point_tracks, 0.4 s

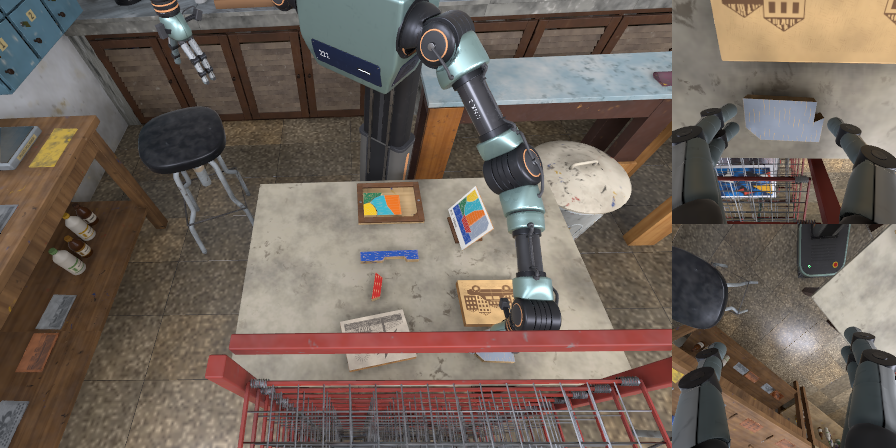R -407 -442 976, 5 56 83, 76 52 -39, 126, tips 0 -75 146, 12 74 147, -12 74 147. L 412 316 890, 4 56 83, 100 1 -6, 101, tips 0 58 146, 12 -59 147, -12 -59 147. Base. Camera 968, -5 -56 -83
0: (172.7, 22.7, 0.876)
1: (176.2, 58.3, 1.004)
2: (207.2, 75.7, 0.947)
3: (0.000, -0.075, 0.146)
4: (0.012, 0.074, 0.147)
5: (-0.012, 0.074, 0.147)
10: (512.4, 331.7, 0.790)
11: (518.7, 346.4, 0.886)
12: (470.7, 344.6, 0.894)
13: (0.000, 0.058, 0.146)
14: (0.012, -0.059, 0.147)
15: (-0.012, -0.059, 0.147)
base: (0.000, 0.000, 0.000)

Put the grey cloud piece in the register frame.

0: (172.8, 22.5, 0.876)
1: (176.4, 58.2, 1.004)
2: (207.3, 75.6, 0.947)
10: (510.6, 333.0, 0.799)
11: (517.1, 347.5, 0.895)
12: (469.6, 345.7, 0.902)
13: (0.000, 0.060, 0.146)
14: (0.012, -0.057, 0.147)
15: (-0.012, -0.060, 0.147)
